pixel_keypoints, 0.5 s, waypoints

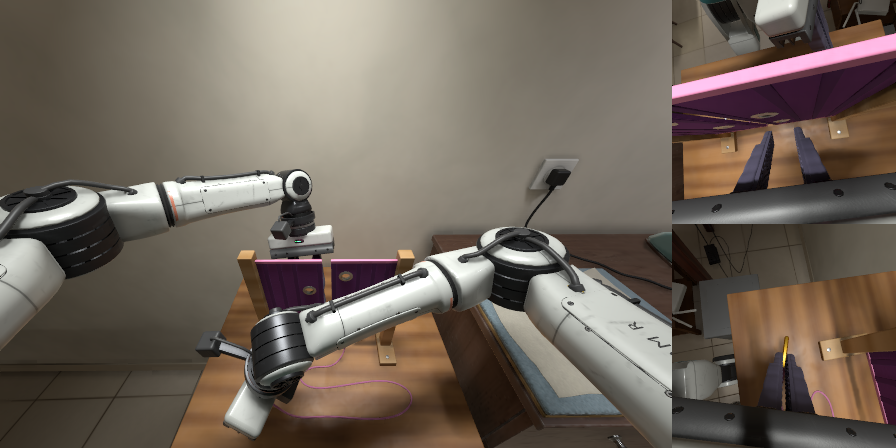R -147 319 415, -33 70 63, 31 -55 78, 5. L -52 172 506, 13 96 26, -99 11 8, 32. Base. Head 0 35. Camera 1374, 0 -82 -58

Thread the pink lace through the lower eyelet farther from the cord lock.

R444709423437728489446716466 L466545488465620488487618489 B500500500
